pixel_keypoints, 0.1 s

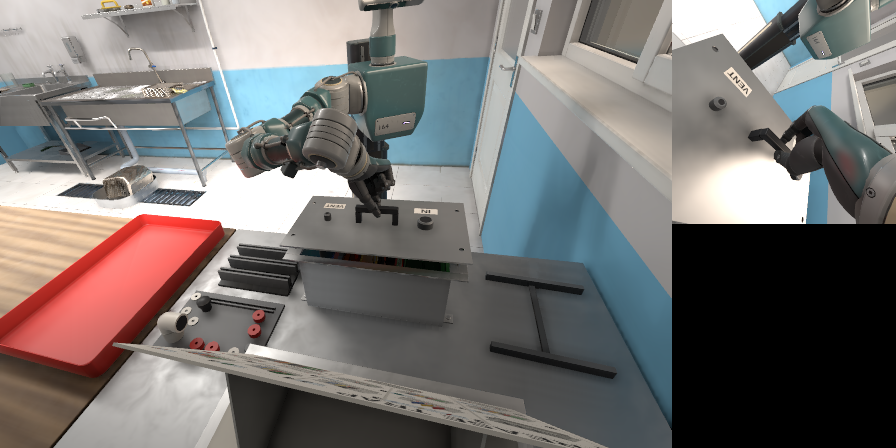R 86 -33 649, 42 78 46, 25 -58 77, 1, tips 15 36 124, 16 58 125, 7 45 63, -10 43 56, -22 42 51. Base. Camera 587, -9 -81 -58

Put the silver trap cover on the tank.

R517399498539477502540471495t502529486i506471485m500500500r500500500l501499501 B500500500
